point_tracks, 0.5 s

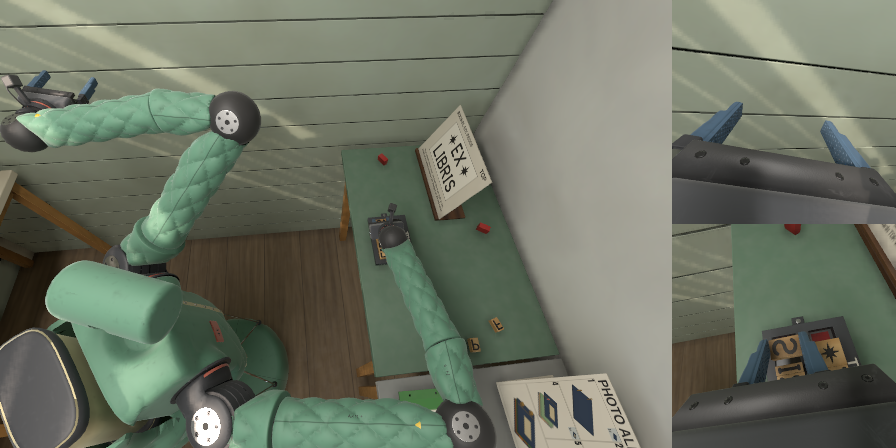R 167 -9 1162, -4 -28 96, 99 -12 0, 41. L -725 -392 852, 3 -85 52, 99 10 11, 110. Base. Camera 1947, 4 -46 -89
0: (386.4, 230.4, 1.047)
1: (372.0, 221.6, 1.162)
2: (388.2, 219.7, 1.162)
10: (45.2, 107.7, 0.789)
11: (93.7, 82.3, 0.859)
12: (42.0, 75.0, 0.845)
base: (0.000, 0.000, 0.000)

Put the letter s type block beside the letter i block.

0: (386.2, 232.0, 1.052)
1: (373.1, 223.1, 1.167)
2: (386.7, 221.5, 1.168)
10: (44.9, 107.8, 0.788)
11: (93.4, 82.3, 0.858)
12: (41.7, 75.0, 0.844)
base: (0.000, 0.000, 0.001)
